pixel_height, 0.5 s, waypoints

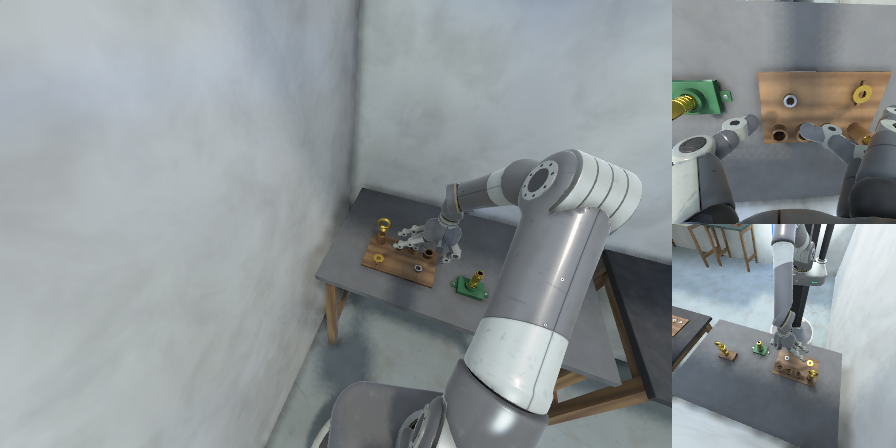R 337 785 585, -6 100 3, -90 -6 42, 52, tips 0 -45 172, 30 125 157, 0 30 160, -30 125 157. Base. Camera 906, 0 73 68, 100 0 0

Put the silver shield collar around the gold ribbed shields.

R419260068498485494479t500511491i500498502m500493498r500497503 B501500500
